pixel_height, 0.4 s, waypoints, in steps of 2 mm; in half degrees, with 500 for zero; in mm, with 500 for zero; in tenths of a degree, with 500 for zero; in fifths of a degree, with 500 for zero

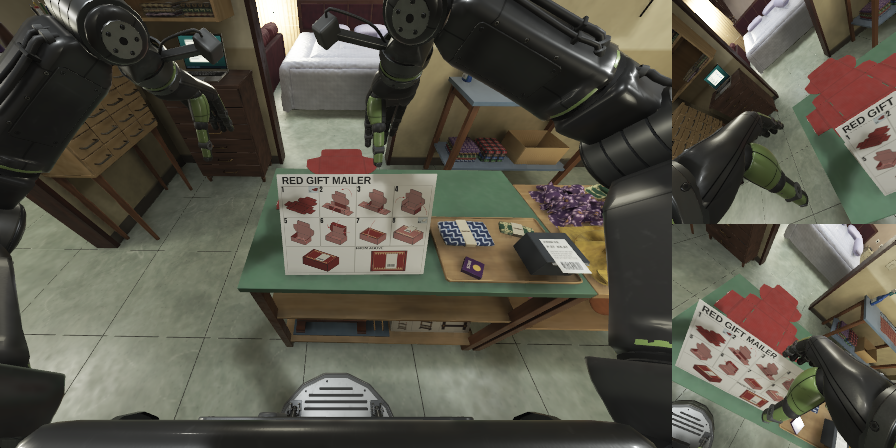R 74 231 395, 0 98 -20, 0 20 98, 87, tips 15 -4 125, 21 97 126, 4 98 125, -12 99 122, -28 99 105. L -244 234 436, 0 100 0, 0 0 -100, 96, tips 15 12 123, 21 -106 124, 4 -106 125, -13 -107 122, -28 -104 102. Base. Head 0 49. Camera 1420, 0 75 66, 100 0 0

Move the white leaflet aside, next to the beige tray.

R359152564488499500465t500520500i500483500m500481500r500481500l500482504 L217138593500500500500 B500500500
